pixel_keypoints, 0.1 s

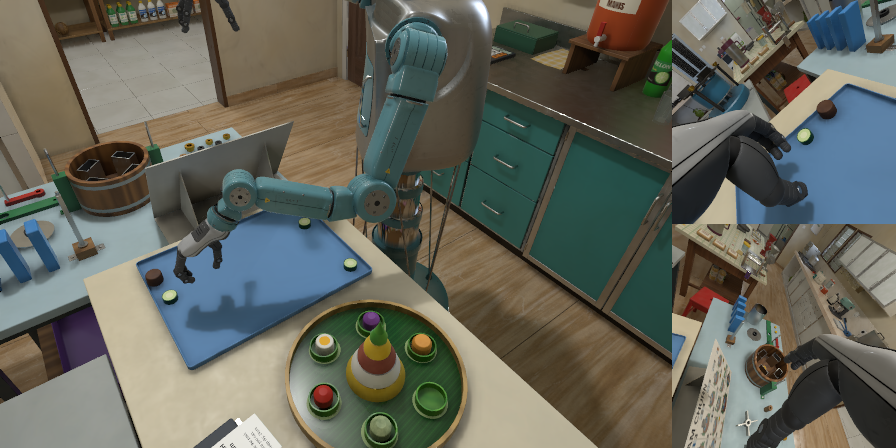R -295 -463 1056, 0 76 65, -100 2 -2, 96, tips 15 -12 123, 21 106 124, 4 106 125. L -296 101 1002, -4 73 68, 84 -34 41, 45, tips 15 -17 124, 21 -77 126, 4 -77 125. Base. Camera 813, 0 -76 -65

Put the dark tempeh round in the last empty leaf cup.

R364129500399204500349205500 L332502512356552509331565514t499500500i500499500m500500500
